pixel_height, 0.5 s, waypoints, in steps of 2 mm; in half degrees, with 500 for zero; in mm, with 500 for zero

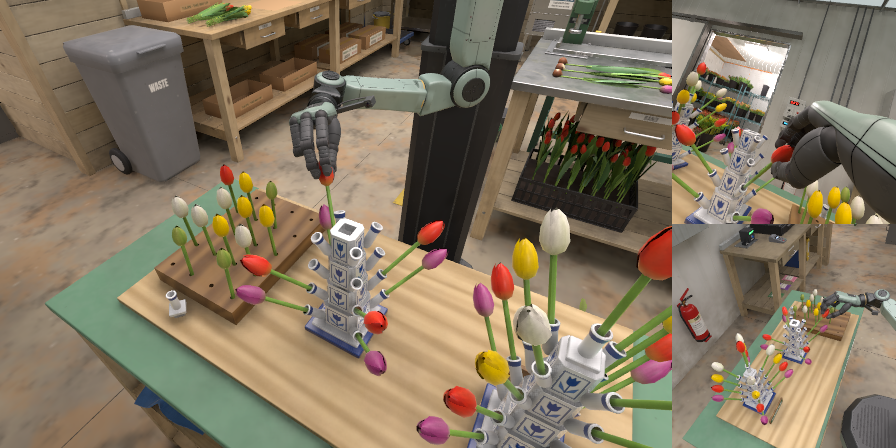R -27 376 586, 8 63 -77, -32 -72 -62, 20, tips 20 36 149, 31 77 150, 9 75 150, -14 50 71. Camera 1431, -1 66 76, 100 2 0

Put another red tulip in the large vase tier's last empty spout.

R325177522500500500485t500504499i500499500m500498499r500499500
